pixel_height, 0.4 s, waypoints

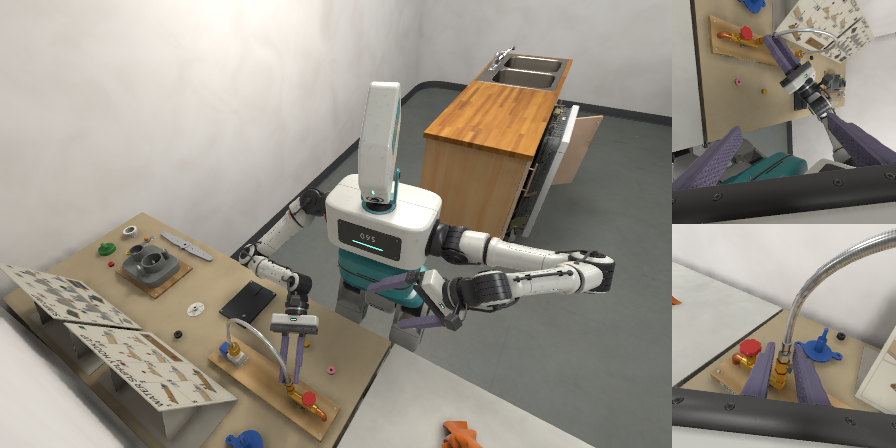R -171 909 423, -8 43 -90, -100 0 9, 27. L 97 718 509, -72 63 30, -58 -78 23, 128. Base. Camera 1033, -3 65 76, 100 5 0

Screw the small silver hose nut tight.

R288378123495501500505 L388306315 B500500500
